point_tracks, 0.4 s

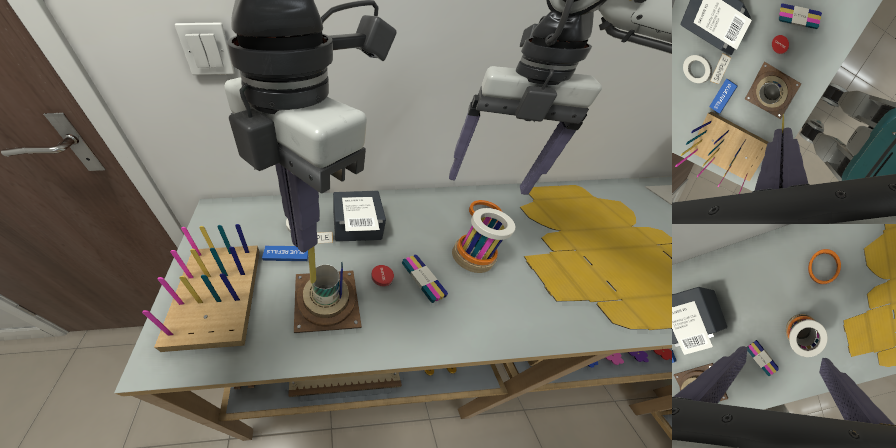R 272 -81 462, 0 70 71, 93 25 -25, 108. L -39 16 319, -1 70 71, 68 53 -51, 1. Base. Camera 1321, 0 -70 -72
0: (523.0, 108.7, 0.377)
1: (450.9, 170.0, 0.478)
2: (528.7, 184.9, 0.446)
10: (292.8, 147.2, 0.233)
11: (308.8, 241.0, 0.313)
12: (298.2, 231.5, 0.324)
base: (0.000, 0.000, 0.000)

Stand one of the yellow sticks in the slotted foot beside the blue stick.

0: (523.2, 108.5, 0.376)
1: (450.9, 169.9, 0.478)
2: (528.8, 184.9, 0.446)
10: (343.5, 189.6, 0.289)
11: (347.1, 258.9, 0.370)
12: (336.3, 251.7, 0.379)
